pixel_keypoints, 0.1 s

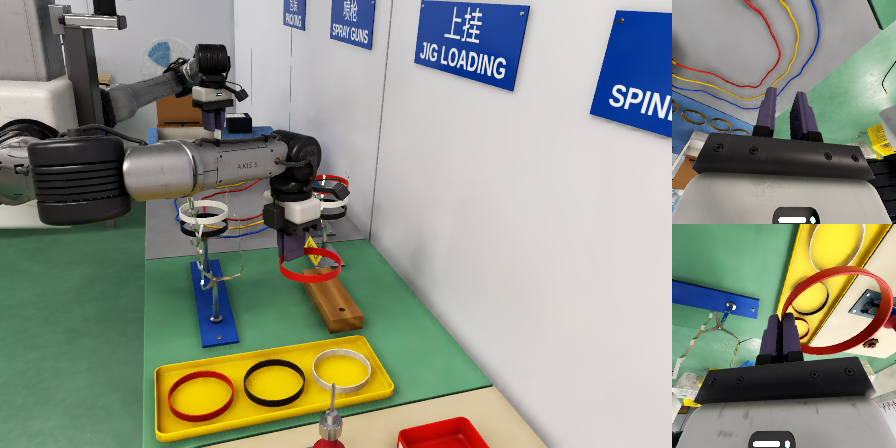R -78 47 890, -4 92 39, 70 30 -65, 4. L -331 -267 1374, -6 91 40, -66 26 -70, 20. Camera 623, 6 -91 -41

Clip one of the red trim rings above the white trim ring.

R437405518434499515442504522 L376284500
